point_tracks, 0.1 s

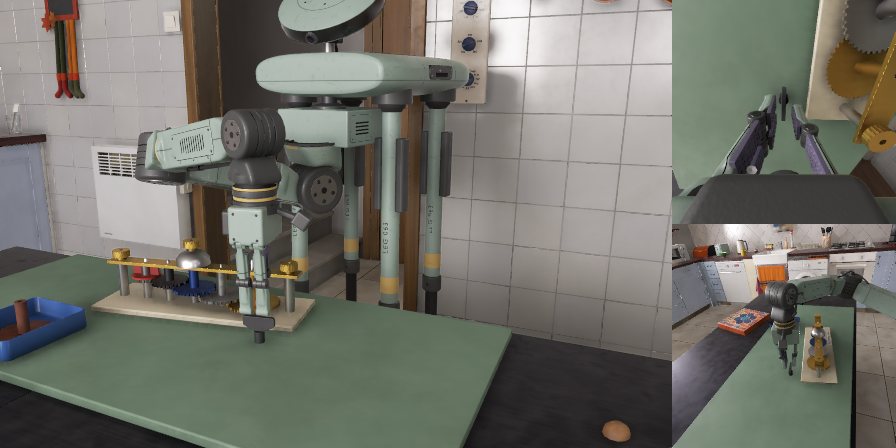R -116 112 862, 0 97 24, 23 -23 94, 20. Base. Camera 395, 0 -97 -24
0: (255.1, 220.0, 0.833)
1: (252.8, 302.7, 0.843)
2: (262.4, 293.3, 0.881)
base: (0.000, 0.000, 0.000)

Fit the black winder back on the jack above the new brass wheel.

0: (255.2, 222.9, 0.834)
1: (252.8, 305.5, 0.844)
2: (262.5, 296.0, 0.882)
